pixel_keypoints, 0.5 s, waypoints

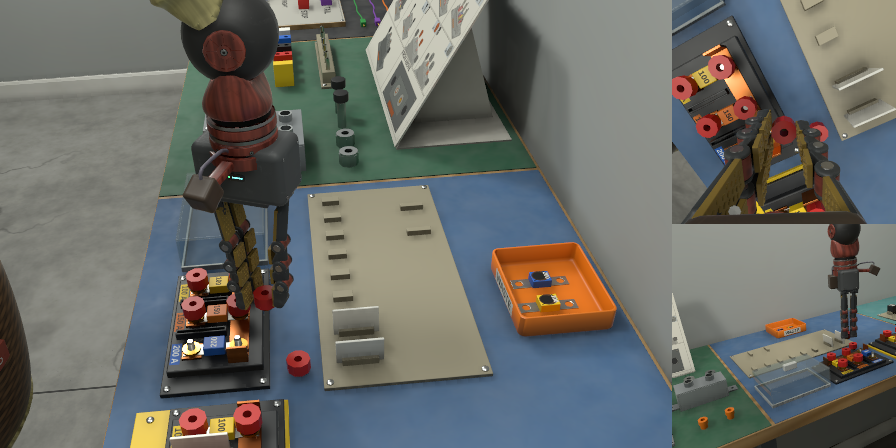R -77 66 776, 5 82 57, 94 15 -29, 23. Camera 583, -4 -82 -57

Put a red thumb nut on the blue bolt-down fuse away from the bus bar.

R351469479353623460385599501
